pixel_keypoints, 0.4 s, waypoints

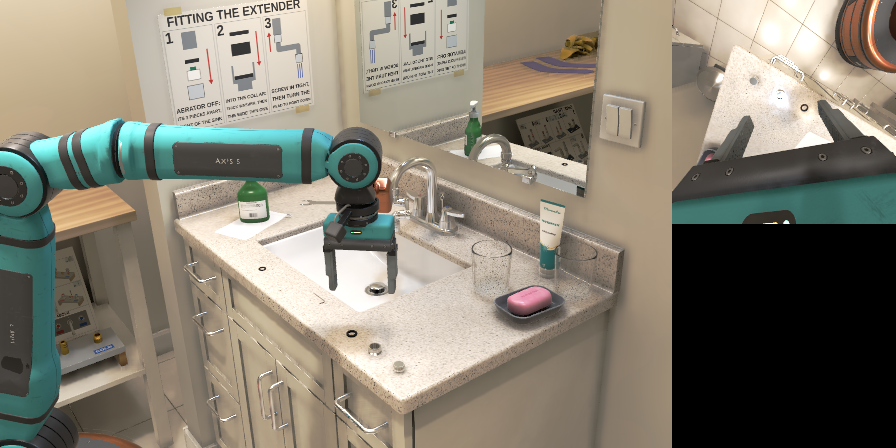R 44 101 1210, 6 91 40, -97 -3 23, 90. Base. Camera 733, -6 -91 -41

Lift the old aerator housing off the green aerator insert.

done
